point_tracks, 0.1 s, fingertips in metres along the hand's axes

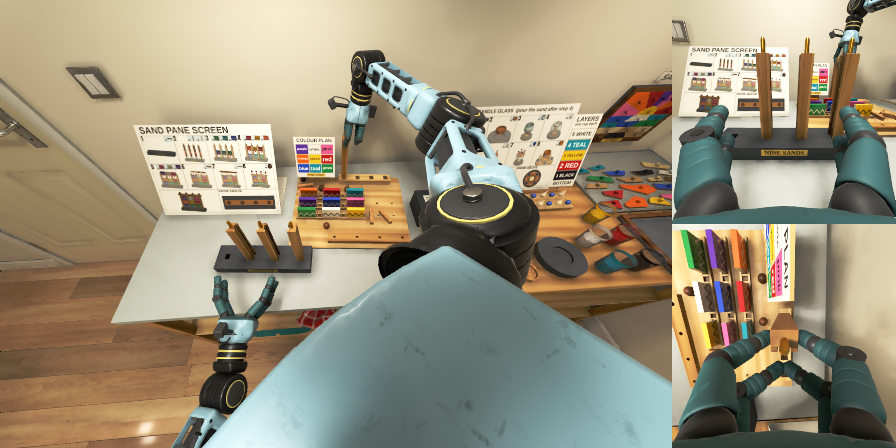R 50 -280 754, -14 56 82, 1 -82 57, 20, tips 19 -17 130, 19 18 131, -19 5 126, -19 -6 126. L -225 150 565, 1 -87 49, 100 1 -1, 112, tips 19 66 131, 19 -66 131, -19 -66 131, -19 66 131. Base. Head -49 55. Camera 660, 0 -57 -82
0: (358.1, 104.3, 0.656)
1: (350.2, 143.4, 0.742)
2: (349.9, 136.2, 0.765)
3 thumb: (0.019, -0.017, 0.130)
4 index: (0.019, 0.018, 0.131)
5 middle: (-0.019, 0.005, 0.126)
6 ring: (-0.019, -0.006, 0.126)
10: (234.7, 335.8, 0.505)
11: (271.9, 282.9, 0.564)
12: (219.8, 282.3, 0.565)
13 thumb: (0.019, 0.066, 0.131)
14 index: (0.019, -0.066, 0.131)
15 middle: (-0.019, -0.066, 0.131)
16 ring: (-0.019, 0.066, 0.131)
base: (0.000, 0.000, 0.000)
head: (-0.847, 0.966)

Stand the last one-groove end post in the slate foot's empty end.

0: (359.3, 89.6, 0.622)
1: (350.8, 131.0, 0.713)
2: (350.6, 126.5, 0.727)
3 thumb: (0.019, 0.001, 0.123)
4 index: (0.019, -0.010, 0.117)
5 middle: (-0.019, -0.008, 0.119)
6 ring: (-0.019, 0.007, 0.118)
10: (234.7, 336.0, 0.505)
11: (271.9, 283.1, 0.564)
12: (219.7, 282.4, 0.565)
